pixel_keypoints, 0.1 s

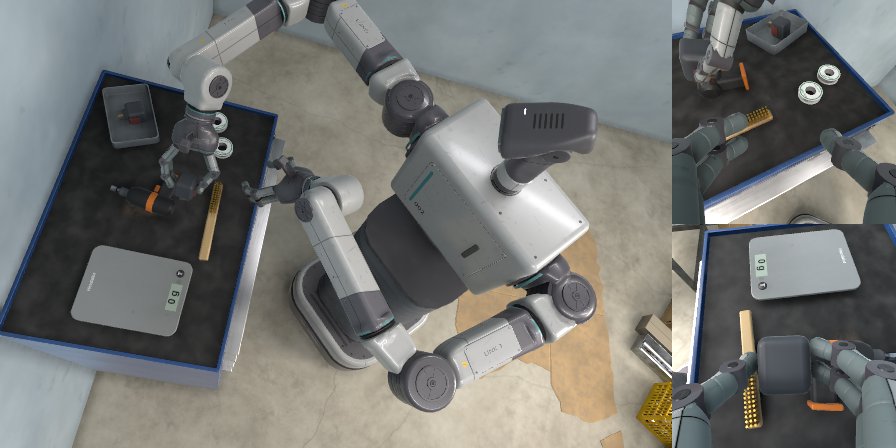R -327 -89 1067, -32 83 46, -95 -29 -13, 42, tips 0 -30 145, 12 30 146, -12 30 146. L -169 -106 1096, -75 -22 62, 56 -71 42, 64, tips 0 41 145, 12 -40 146, -12 -40 146. Camera 1142, 23 -35 -91

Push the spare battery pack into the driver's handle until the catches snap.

R360333528359414517338404519t500508498i500494499m500493498 L442453493418416494392458491t500499500i500500500m500500500
